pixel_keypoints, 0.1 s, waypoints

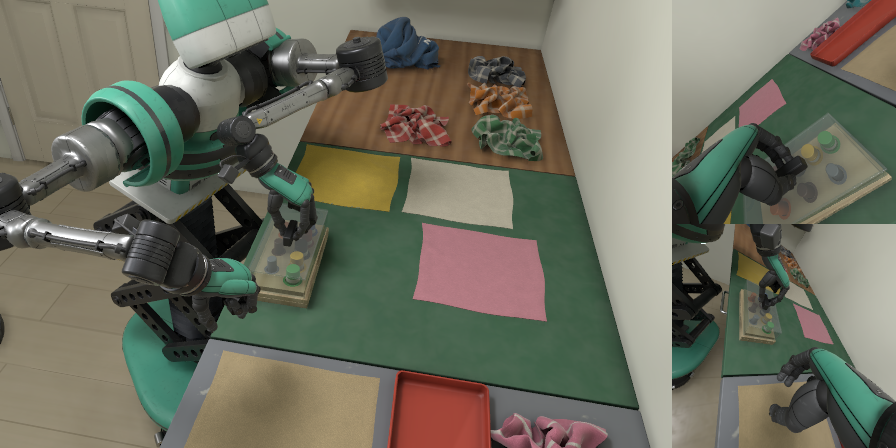R -168 139 905, -4 79 61, 70 -41 58, 33, tips 15 23 125, 23 71 126, 6 71 125, -10 40 66, -21 39 59. L -85 14 1156, -3 80 60, -98 -14 14, 10, tips 15 -31 124, 24 -56 125, 5 -56 124, -10 -43 56, -22 -42 51. Base. Camera 1643, 5 -79 -60

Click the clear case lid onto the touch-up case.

R383545501374649500405621502t500500500i500500500m501500500r500500500l500501499 L455431501451508500461510501t500500500i500500501r500501500l501500500 B500500500
